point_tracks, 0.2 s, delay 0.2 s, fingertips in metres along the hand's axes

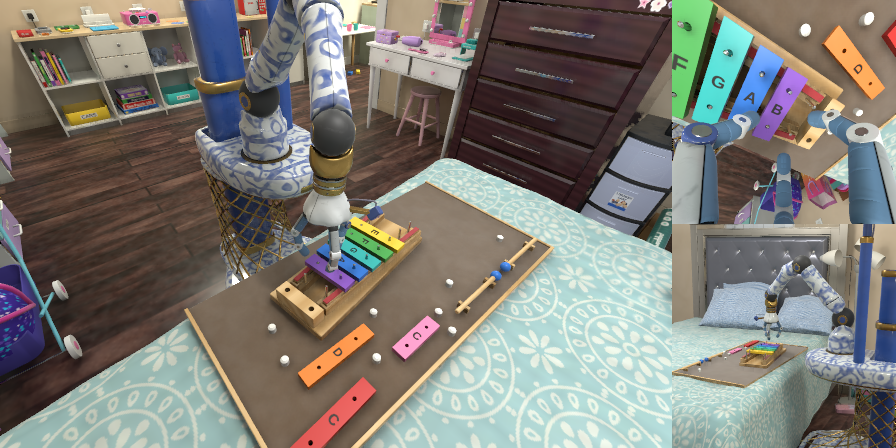R -24 61 663, -8 84 54, -66 37 -66, 62, tips 0 -39 146, 34 19 147, -34 19 146. Base. Camera 597, 1 -77 -64
0: (326.9, 201.8, 0.598)
1: (336.3, 244.3, 0.691)
2: (309.0, 261.5, 0.636)
3 thumb: (0.000, -0.039, 0.146)
4 index: (0.034, 0.019, 0.147)
5 middle: (-0.034, 0.019, 0.146)
base: (0.000, 0.000, 0.000)

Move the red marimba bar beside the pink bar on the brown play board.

0: (326.9, 201.8, 0.598)
1: (336.4, 244.3, 0.691)
2: (309.0, 261.6, 0.636)
3 thumb: (0.000, -0.040, 0.146)
4 index: (0.035, 0.020, 0.147)
5 middle: (-0.035, 0.020, 0.146)
base: (-0.006, -0.038, 0.002)
